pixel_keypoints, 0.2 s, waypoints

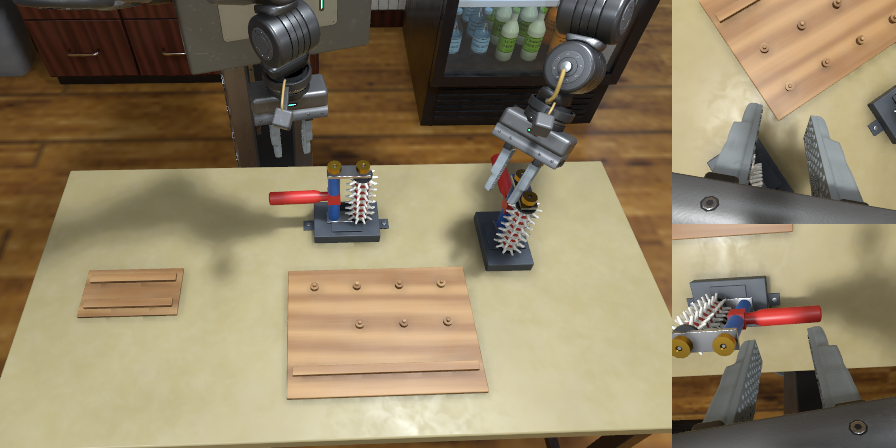R -72 -127 898, -1 61 79, -98 16 -14, 35. L 270 -55 892, -36 81 46, -73 -55 40, 32. Base. Camera 1672, 2 -60 -80

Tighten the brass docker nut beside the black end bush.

done
